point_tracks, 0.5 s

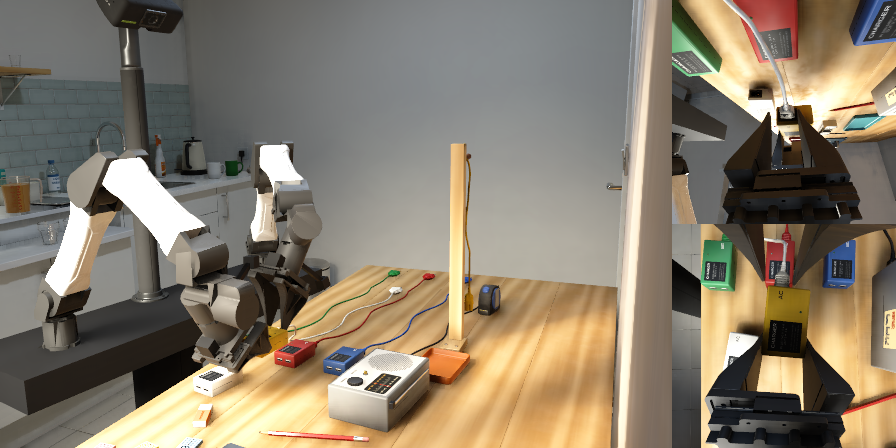R -145 218 1120, 29 73 62, 85 10 -51, 49. L -113 195 1192, -33 88 -33, 84 12 -52, 34. Camera 503, -2 -98 -18
0: (229.3, 299.9, 1.045)
1: (240.4, 338.8, 1.137)
2: (270.4, 346.6, 1.102)
10: (298.5, 267.4, 1.232)
11: (287.8, 326.4, 1.178)
12: (265.8, 320.6, 1.207)

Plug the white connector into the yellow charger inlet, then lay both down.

0: (227.6, 308.7, 1.033)
1: (238.9, 350.0, 1.121)
2: (264.6, 357.7, 1.090)
10: (277.8, 271.6, 1.228)
11: (276.6, 332.3, 1.160)
12: (238.4, 324.5, 1.210)
